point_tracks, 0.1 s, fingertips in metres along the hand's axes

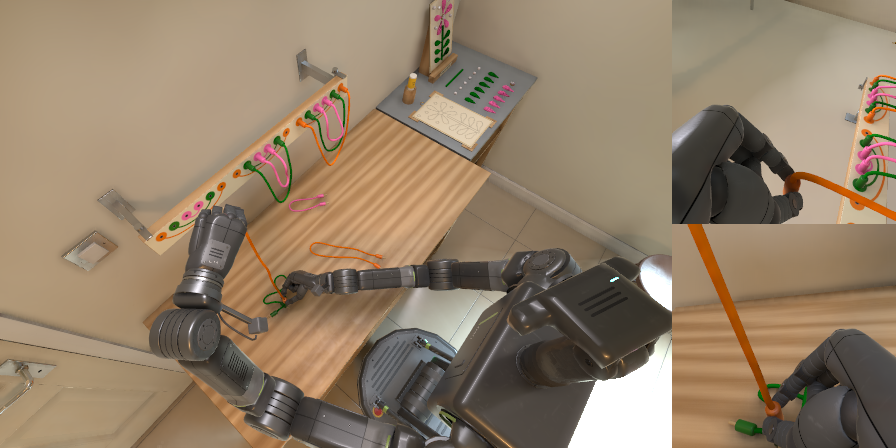R -160 235 1047, -58 72 38, -64 -69 33, 3, tips 15 33 125, 16 56 126, 6 45 63, -10 42 56, -22 41 51. L -194 -13 606, -24 -44 86, -48 83 29, 2, tips 13 -35 124, 16 -58 126, 6 -45 64, -10 -43 56, -22 -41 51. Base. Camera 1100, -2 -48 -88
0: (305.4, 271.9, 1.001)
1: (287.0, 299.6, 1.043)
2: (282.8, 294.1, 1.051)
3 thumb: (0.015, 0.033, 0.125)
4 index: (0.016, 0.056, 0.126)
5 middle: (0.006, 0.045, 0.063)
6 ring: (-0.010, 0.042, 0.056)
7 little: (-0.022, 0.041, 0.051)
10: (226.7, 249.1, 0.502)
11: (227.3, 220.8, 0.609)
12: (231.9, 210.8, 0.603)
13 thumb: (0.013, -0.035, 0.124)
14 index: (0.016, -0.058, 0.126)
15 middle: (0.006, -0.045, 0.064)
16 ring: (-0.010, -0.043, 0.056)
17 little: (-0.022, -0.041, 0.051)
base: (0.000, 0.000, 0.000)

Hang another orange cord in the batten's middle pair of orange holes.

0: (305.6, 271.2, 1.002)
1: (287.0, 298.5, 1.045)
2: (283.3, 293.7, 1.052)
3 thumb: (0.018, 0.048, 0.120)
4 index: (0.019, 0.042, 0.120)
6 ring: (-0.010, 0.043, 0.056)
7 little: (-0.021, 0.041, 0.051)
10: (227.8, 247.2, 0.504)
11: (228.4, 218.9, 0.610)
12: (232.6, 209.8, 0.605)
13 thumb: (0.015, -0.045, 0.121)
14 index: (0.018, -0.048, 0.122)
15 middle: (0.006, -0.045, 0.063)
16 ring: (-0.010, -0.042, 0.056)
17 little: (-0.021, -0.041, 0.051)
